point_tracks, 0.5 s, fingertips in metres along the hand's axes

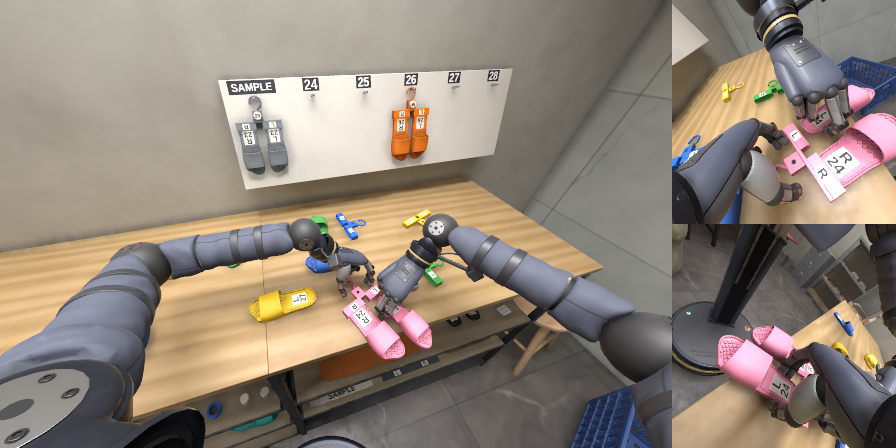R 143 205 563, -6 73 68, -78 39 -49, 39, tips 15 19 124, 23 74 125, 6 73 125, -10 43 56, -22 42 51. L 55 169 605, 14 89 43, -87 31 -38, 60, tips 15 -10 124, 23 -84 125, 7 -85 125, -10 -40 66, -21 -39 60. Base. Head 19 40. Camera 542, 0 -77 -64
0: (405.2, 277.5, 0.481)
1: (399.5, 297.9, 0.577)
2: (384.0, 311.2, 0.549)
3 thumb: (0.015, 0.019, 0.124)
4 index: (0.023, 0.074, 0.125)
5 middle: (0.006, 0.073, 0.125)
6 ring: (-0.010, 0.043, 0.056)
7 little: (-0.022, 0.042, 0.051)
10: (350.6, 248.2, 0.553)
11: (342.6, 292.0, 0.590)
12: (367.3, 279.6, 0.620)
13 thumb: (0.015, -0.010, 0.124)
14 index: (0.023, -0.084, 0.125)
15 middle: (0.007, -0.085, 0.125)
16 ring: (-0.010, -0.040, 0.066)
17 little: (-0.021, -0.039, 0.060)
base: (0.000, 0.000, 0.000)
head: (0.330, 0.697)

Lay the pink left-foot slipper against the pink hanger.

0: (398.6, 274.9, 0.492)
1: (392.5, 296.5, 0.586)
2: (380.2, 306.8, 0.563)
3 thumb: (0.016, 0.030, 0.122)
4 index: (0.023, 0.068, 0.124)
5 middle: (0.006, 0.068, 0.124)
7 little: (-0.021, 0.041, 0.052)
10: (351.1, 250.5, 0.556)
11: (343.2, 294.0, 0.593)
12: (367.8, 281.4, 0.623)
16 ring: (-0.010, -0.040, 0.065)
head: (0.332, 0.697)
